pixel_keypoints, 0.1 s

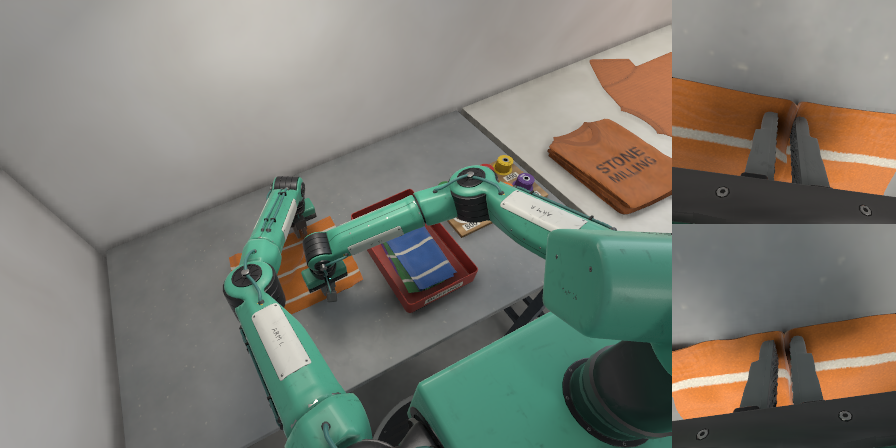R -21 186 1039, 9 58 81, -90 40 -19, 11. L -111 27 1164, 9 58 81, 90 -39 18, 12. Base. Camera 957, -9 -59 -80

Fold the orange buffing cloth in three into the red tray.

R487566502495594501489599502 L458478502468510501462514502 B500500500
